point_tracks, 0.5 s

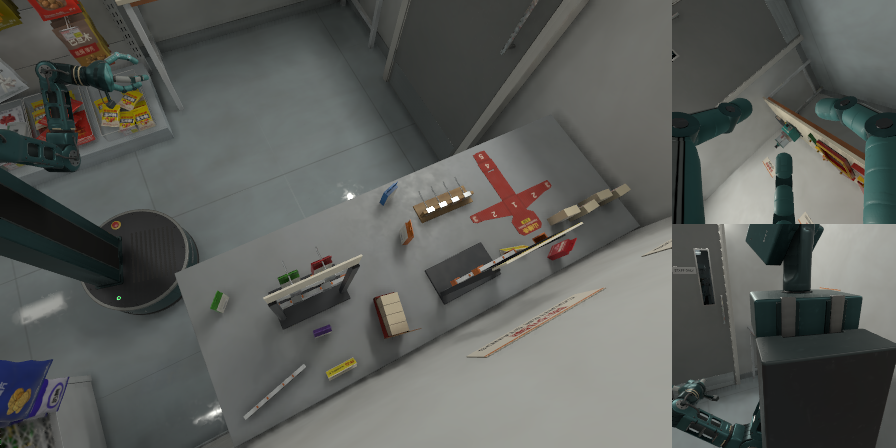R -690 -522 1230, 66 -34 67, -74 -45 50, 67, tips 0 -42 152, 36 21 152, -36 21 152. Base. Camera 1226, 7 -35 -94
0: (99.1, 75.5, 1.150)
1: (143.1, 76.6, 1.208)
2: (131.7, 70.6, 1.252)
3: (0.000, -0.042, 0.152)
4: (0.036, 0.021, 0.152)
5: (-0.036, 0.021, 0.152)
base: (0.000, 0.000, 0.000)

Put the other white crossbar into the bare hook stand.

0: (99.1, 75.7, 1.149)
1: (143.1, 76.7, 1.207)
2: (131.7, 70.8, 1.251)
5: (-0.037, 0.021, 0.152)
base: (0.001, 0.000, -0.249)
